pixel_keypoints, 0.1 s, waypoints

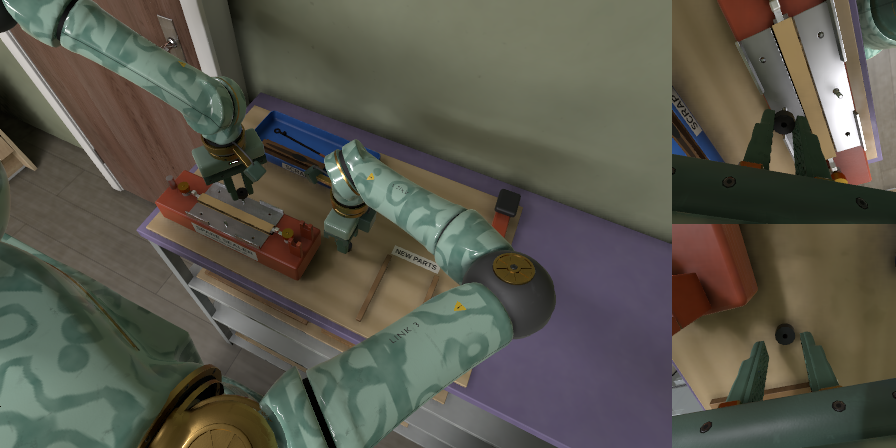R 23 29 794, -1 53 84, 46 -75 48, 33. L -181 -65 772, -1 53 85, -88 40 -25, 20. Base. Camera 739, 1 -53 -85

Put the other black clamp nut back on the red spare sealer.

R511478528504544525515512524 L391390513400456514410449508 B500500500
